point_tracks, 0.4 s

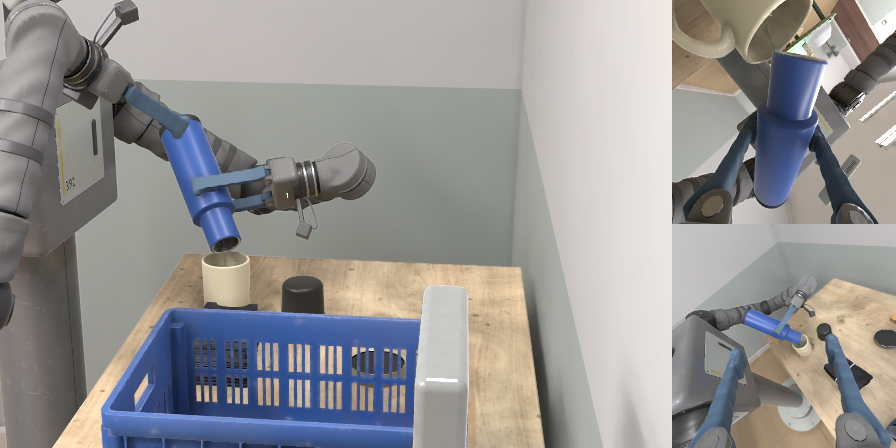R -275 -167 1607, 35 25 90, 79 43 -43, 124. L -224 -44 1910, -98 19 -9, -1 -47 -88, 70. Camera 1656, 0 -95 -32
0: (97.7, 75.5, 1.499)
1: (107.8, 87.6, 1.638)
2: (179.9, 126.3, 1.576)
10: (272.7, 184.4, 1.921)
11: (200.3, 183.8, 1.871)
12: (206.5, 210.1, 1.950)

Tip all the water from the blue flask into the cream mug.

0: (97.7, 75.5, 1.499)
1: (107.7, 87.5, 1.638)
2: (179.9, 126.3, 1.576)
10: (273.2, 183.8, 1.918)
11: (201.3, 184.7, 1.872)
12: (206.3, 207.0, 1.944)
